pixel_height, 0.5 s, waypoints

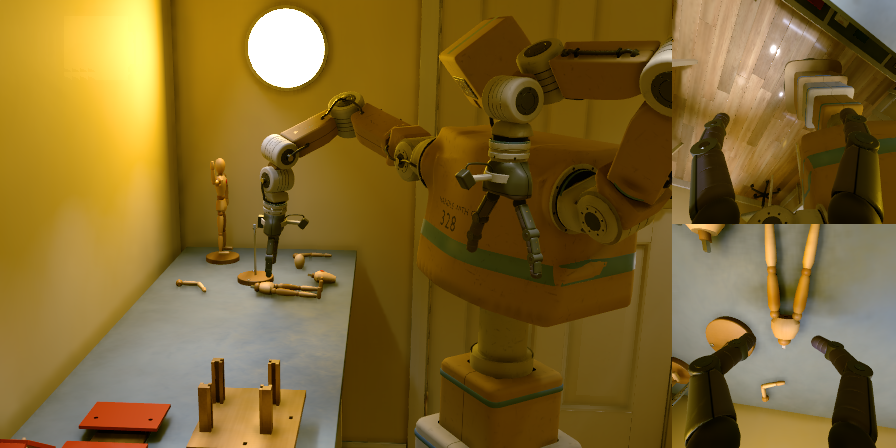R -164 579 1896, -9 99 12, -5 12 -99, 65, tips 0 -41 146, 0 41 147. L 255 323 1114, 0 100 0, -46 0 89, 126, tips 0 75 146, 0 -74 147. Base. Camera 660, 0 24 97, 100 -1 0

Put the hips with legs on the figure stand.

R269270066501501501501t500500500i500500500 L506258335499500500500
